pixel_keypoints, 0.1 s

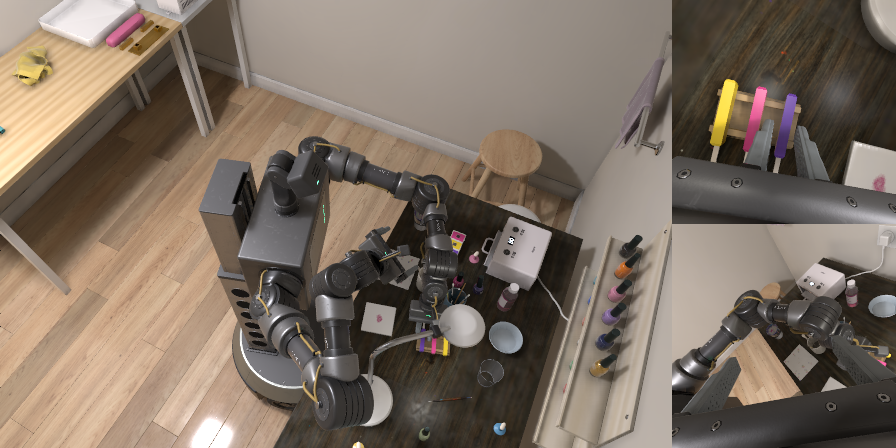R 159 65 1314, 53 -18 83, 56 81 -18, 110. L 274 348 1623, -5 83 55, -98 -14 11, 26. Base. Camera 1583, -2 -55 -83

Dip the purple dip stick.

R540554500 L592625504
